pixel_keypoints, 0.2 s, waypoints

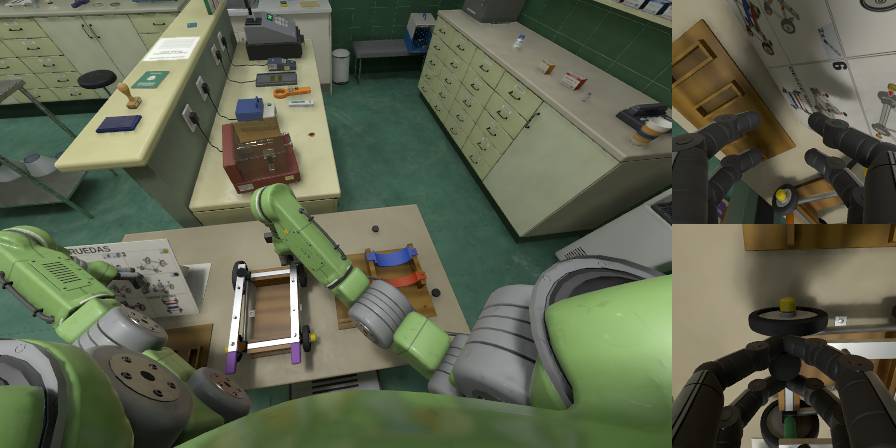R -131 97 682, 0 55 83, 13 83 -55, 0, tips 19 -6 146, 18 6 145, -18 7 146, -18 -5 146. L -561 200 615, 14 60 78, 42 -76 50, 38, tips 18 27 146, 18 -27 146, -18 -27 146, -18 27 147. Base. Head -8 56. Camera 791, 0 -56 -83

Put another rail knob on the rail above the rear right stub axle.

R447519498455544498454553498t500507497i500489494m500488495r500512494 L252580500306591503286624497i500500500m500500500r500500500 B500500500 E500500
